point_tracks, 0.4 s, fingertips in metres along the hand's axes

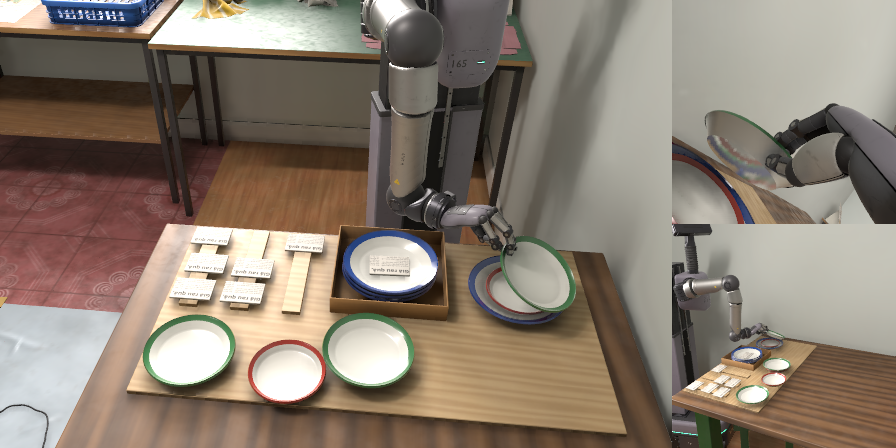R 288 42 1053, 63 78 -4, 45 -40 -80, 0, tips 13 35 103, 19 47 106, 6 46 106, -8 36 47. Base. Camera 796, 1 -78 -62
0: (460.4, 192.7, 1.058)
1: (501.5, 249.9, 1.061)
2: (509.4, 245.5, 1.045)
3 thumb: (0.013, 0.035, 0.103)
4 index: (0.019, 0.047, 0.106)
5 middle: (0.006, 0.046, 0.106)
6 ring: (-0.008, 0.036, 0.047)
base: (0.000, 0.000, 0.000)

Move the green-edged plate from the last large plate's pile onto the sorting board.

0: (499.6, 219.8, 0.993)
1: (537.3, 286.3, 0.986)
2: (545.6, 282.9, 0.969)
3 thumb: (0.014, 0.049, 0.097)
4 index: (0.017, 0.036, 0.101)
5 middle: (0.004, 0.034, 0.099)
6 ring: (-0.008, 0.037, 0.047)
